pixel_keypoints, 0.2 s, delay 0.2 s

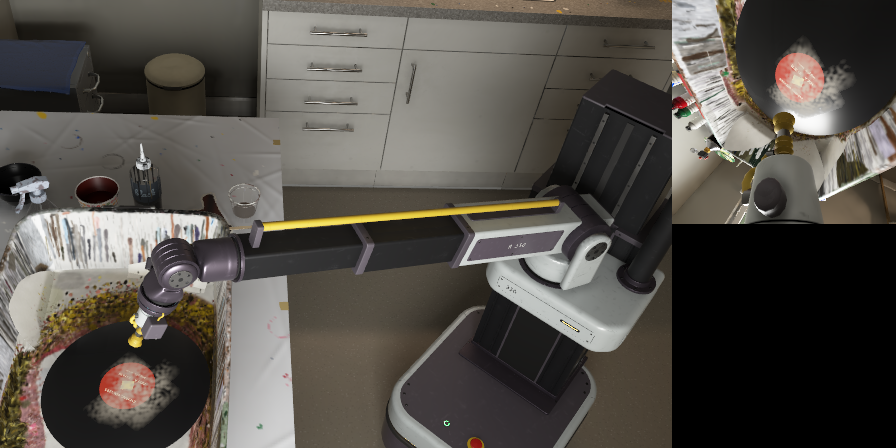R -353 207 1225, -48 74 48, 76 7 65, 40. Camera 1249, 10 -71 -70

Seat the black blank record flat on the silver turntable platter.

R368570505312634485339642491
